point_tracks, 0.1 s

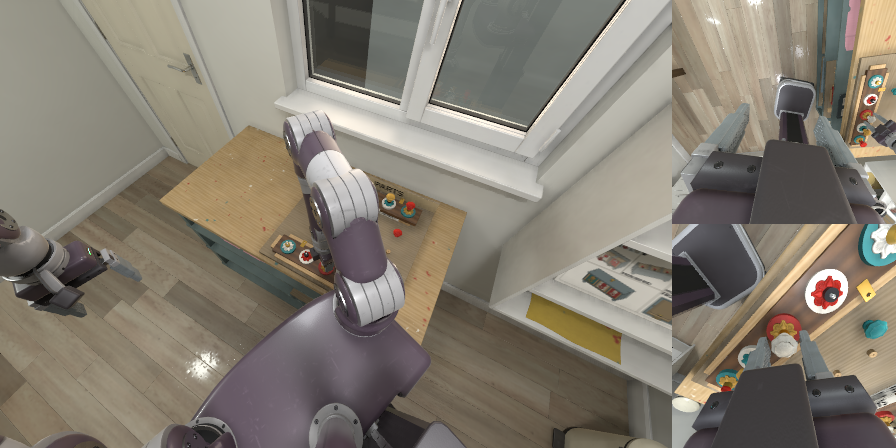R -35 133 881, 0 54 84, -43 -76 49, 44. L -452 132 498, 0 54 84, 74 -57 37, 94. Base. Head -43 57. Camera 903, 0 -54 -84
0: (323.6, 245.1, 0.780)
1: (328.7, 268.8, 0.866)
2: (321.3, 253.5, 0.897)
10: (47.8, 265.7, 0.397)
11: (135.6, 271.4, 0.519)
12: (73.9, 310.1, 0.477)
base: (0.000, 0.000, 0.000)
head: (-0.745, 1.001)

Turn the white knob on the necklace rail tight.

0: (323.9, 245.0, 0.780)
1: (330.5, 265.3, 0.873)
2: (319.8, 256.9, 0.890)
10: (47.9, 265.6, 0.397)
11: (135.7, 271.3, 0.519)
12: (73.9, 310.0, 0.477)
